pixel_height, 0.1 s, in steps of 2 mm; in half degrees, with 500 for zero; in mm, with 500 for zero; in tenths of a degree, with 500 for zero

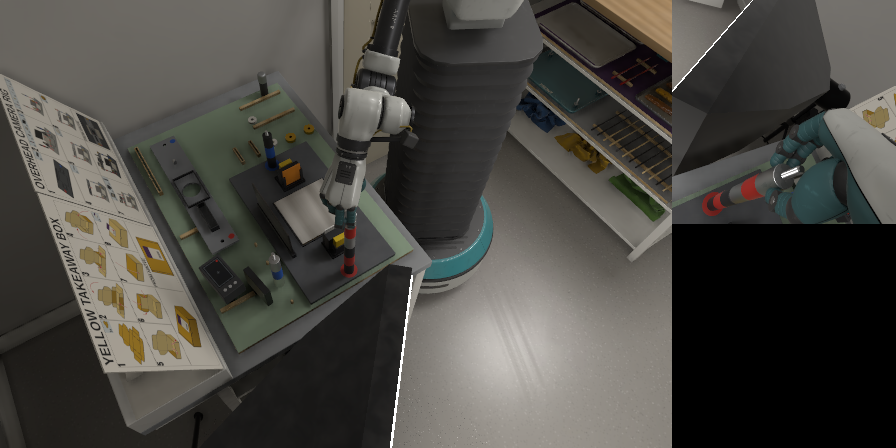R 22 874 559, 1 100 0, -31 0 -95, 18, tips 14 30 124, 24 63 125, 6 63 124, -9 40 59, -21 40 53. Base. Camera 1948, -1 85 53, 100 1 0

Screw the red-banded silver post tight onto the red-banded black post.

R349215537501558501486t503512497i499494498m501496499r500500499l500500500 B500500500
